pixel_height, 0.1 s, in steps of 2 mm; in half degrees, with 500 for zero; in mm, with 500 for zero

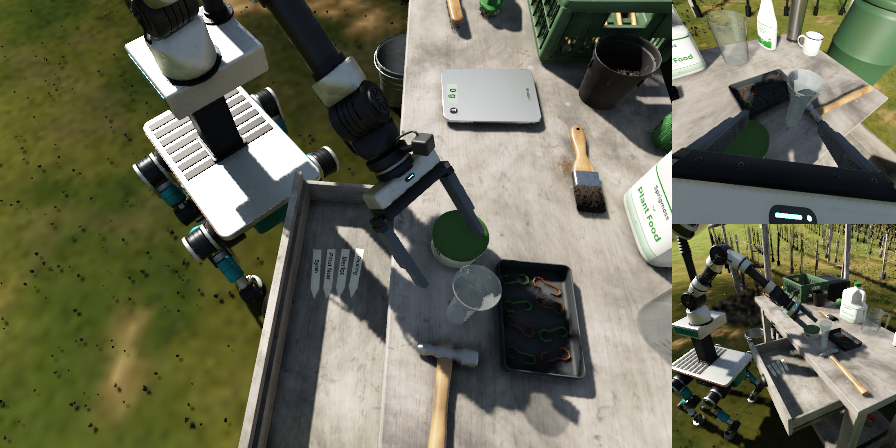R 151 637 274, 52 63 -57, -74 0 -67, 128. Camera 1638, -5 88 46, 100 6 0

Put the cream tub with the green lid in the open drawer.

R443222490501503501500
